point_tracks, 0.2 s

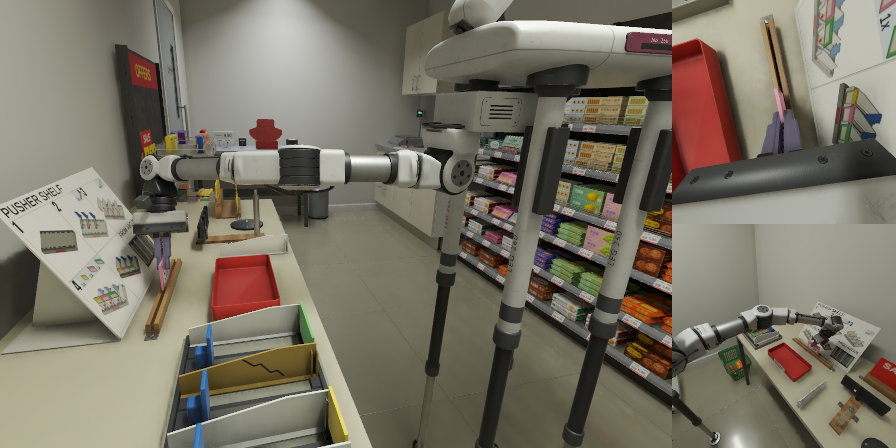R -398 93 847, 9 99 -10, -97 6 -25, 3. Base. Camera 404, 3 -95 -30
0: (160.2, 212.1, 0.858)
1: (167.8, 263.0, 0.849)
2: (157.0, 263.9, 0.844)
base: (0.000, 0.000, 0.000)

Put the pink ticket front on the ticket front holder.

0: (160.2, 212.5, 0.859)
1: (167.1, 263.5, 0.849)
2: (157.7, 264.3, 0.844)
